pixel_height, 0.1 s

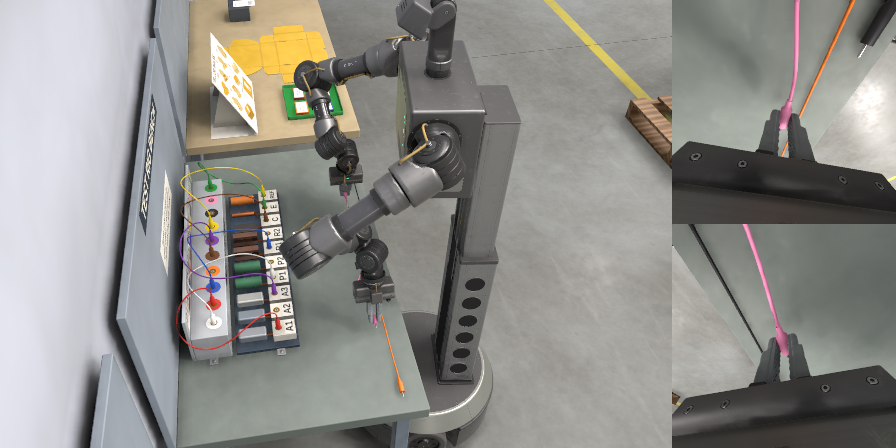R 8 1438 1712, -3 97 24, -99 0 -13, 12. L 87 1439 1153, 4 97 -24, 98 0 18, 12. Base. Camera 1494, -1 68 73, 100 2 0

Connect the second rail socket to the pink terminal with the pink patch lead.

R339181110482512498488 L361299094517489504488 B500500500
